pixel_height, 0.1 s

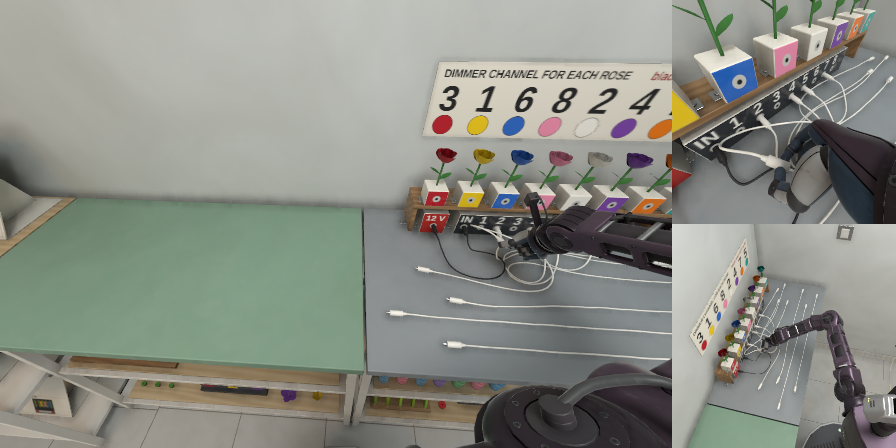R 410 477 431, -46 80 38, 87 33 35, 2, tips 16 28 90, 15 48 92, 6 37 53, -9 36 47, -19 35 43. Base. Camera 543, 0 68 73, 100 0 0

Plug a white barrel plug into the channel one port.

R499244051495517502498t500505499i501494496m500500500r500500500l500500500 B500500500
